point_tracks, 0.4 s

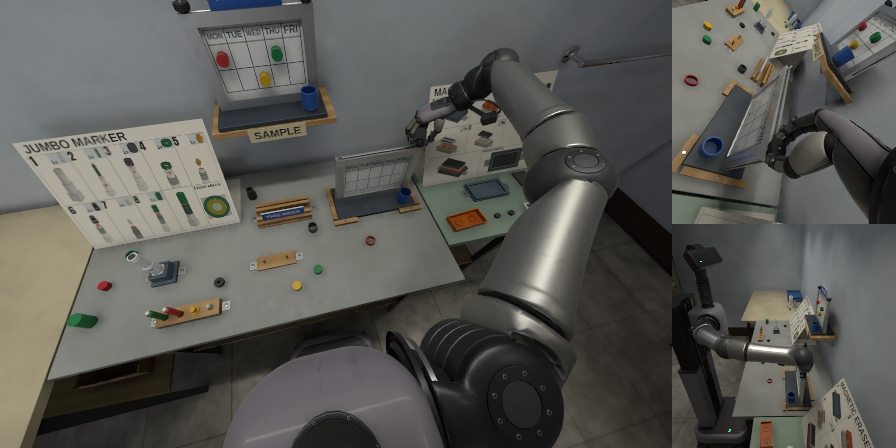R 227 -222 603, 0 51 86, -99 -11 6, 19, tips 13 24 104, 20 56 105, 5 57 104, -8 34 52. Base. Head -12 59. Camera 1410, 0 -52 -86
0: (436.9, 95.9, 0.500)
1: (426.8, 141.2, 0.601)
2: (411.9, 139.9, 0.604)
3: (0.013, 0.024, 0.104)
4: (0.020, 0.056, 0.105)
5: (0.005, 0.057, 0.104)
6: (-0.008, 0.034, 0.052)
base: (0.000, 0.000, 0.000)
head: (-0.206, 1.028)

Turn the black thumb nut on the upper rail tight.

0: (436.4, 95.5, 0.500)
1: (423.5, 142.1, 0.599)
2: (415.2, 138.4, 0.607)
3: (0.014, 0.038, 0.100)
4: (0.019, 0.051, 0.104)
5: (0.005, 0.050, 0.102)
6: (-0.008, 0.034, 0.049)
